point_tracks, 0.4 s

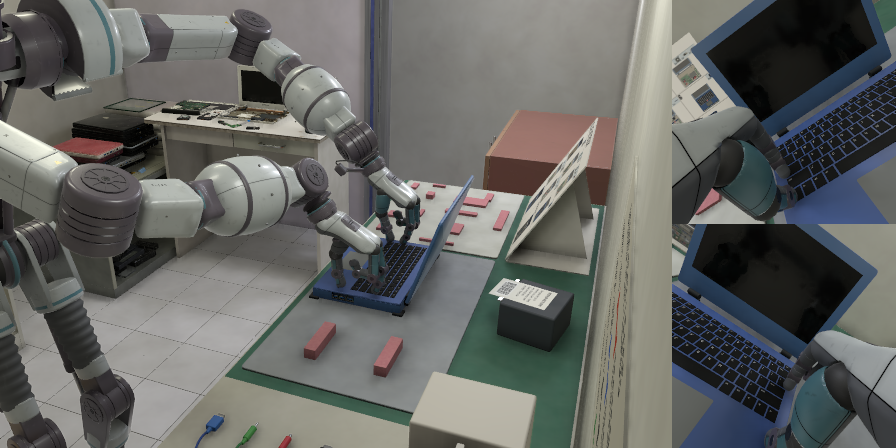R 48 126 1417, 1 91 42, 93 15 -34, 36, tips 21 19 153, 22 97 155, 8 54 93. L 151 29 1627, 2 91 41, -91 -15 38, 3, tips 21 -41 153, 24 -75 155, 8 -54 93. Base. Camera 754, -1 -91 -41
0: (357.8, 231.5, 1.366)
1: (345.2, 279.6, 1.426)
2: (369.9, 284.4, 1.407)
3: (0.021, 0.019, 0.153)
4: (0.022, 0.097, 0.155)
5: (0.008, 0.054, 0.093)
10: (397.0, 189.4, 1.579)
11: (391.8, 234.2, 1.632)
12: (400.7, 235.7, 1.623)
13: (0.021, -0.041, 0.153)
14: (0.024, -0.075, 0.155)
15: (0.008, -0.054, 0.093)
base: (0.000, 0.000, 0.000)

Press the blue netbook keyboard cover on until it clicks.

0: (357.7, 236.0, 1.370)
1: (345.1, 283.8, 1.431)
2: (369.8, 288.6, 1.412)
10: (396.8, 193.6, 1.583)
11: (391.5, 238.1, 1.636)
12: (400.6, 239.6, 1.627)
13: (0.021, -0.040, 0.153)
15: (0.009, -0.054, 0.092)
